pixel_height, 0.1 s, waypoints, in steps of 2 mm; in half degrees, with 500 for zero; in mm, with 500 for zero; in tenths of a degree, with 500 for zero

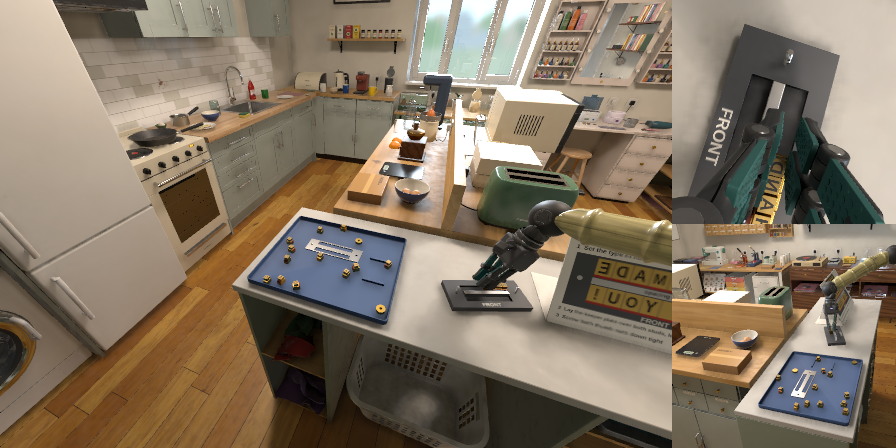R 430 569 512, -36 93 0, 0 0 100, 13. Base. Camera 1506, 0 59 81, 100 0 0

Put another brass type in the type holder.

R484280466499501500495 B500500500
